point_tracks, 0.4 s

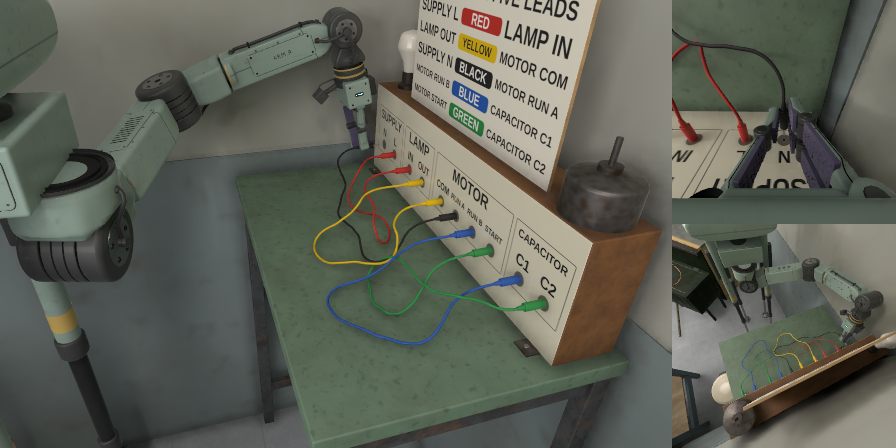R 58 -187 1107, 19 81 56, -29 -50 82, 11. Base. Camera 504, 1 -85 -52
0: (351.7, 88.0, 1.040)
1: (363.2, 142.0, 1.095)
2: (358.6, 137.0, 1.120)
base: (0.000, 0.000, 0.000)

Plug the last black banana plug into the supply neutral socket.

0: (355.1, 87.6, 1.043)
1: (365.6, 140.7, 1.101)
2: (362.7, 137.4, 1.118)
